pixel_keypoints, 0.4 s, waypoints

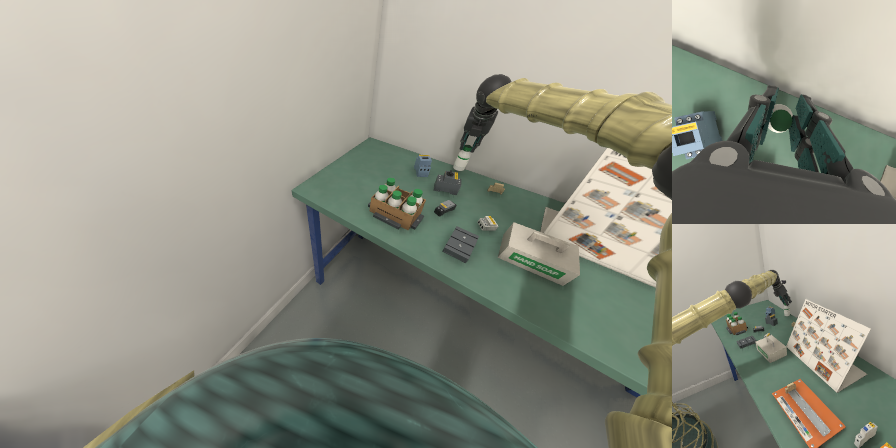R 521 -315 873, 24 33 91, 85 38 -36, 27. Base. Camera 556, 0 -68 -73

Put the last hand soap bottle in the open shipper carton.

R656304398634345411644347421 B500500500
